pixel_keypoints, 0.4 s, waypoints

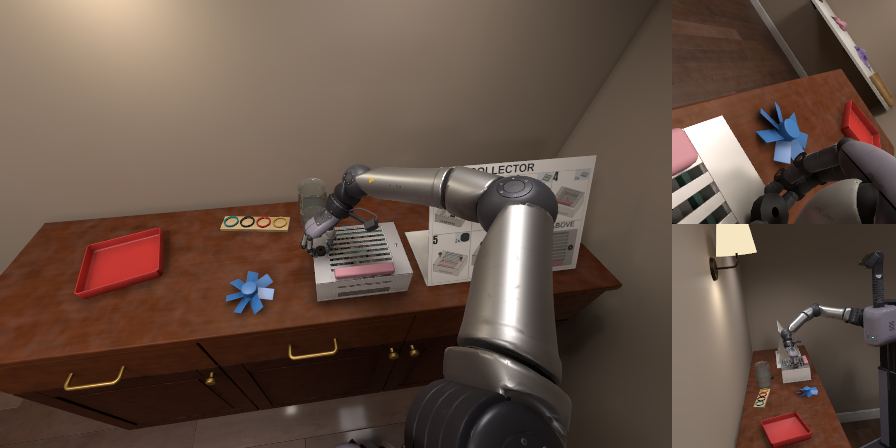R -37 64 678, 2 70 72, -95 24 -21, 19, tips 15 24 104, 20 55 105, 5 55 105, -9 34 52. Base. Head -33 46. Camera 1486, 0 -70 -72

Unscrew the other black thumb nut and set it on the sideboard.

R481485499484531505482542493t499514496i499490497m500492497r500501497 B500500500
